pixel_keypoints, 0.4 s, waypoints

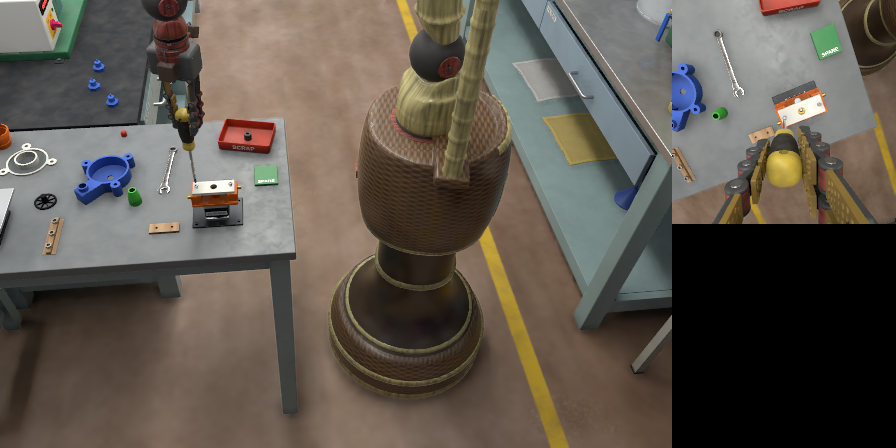R -315 -217 1327, -4 67 74, 97 20 -13, 31. Base. Camera 1974, 2 -67 -74

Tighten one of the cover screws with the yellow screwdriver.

R340272500343347493351342505 B500500500
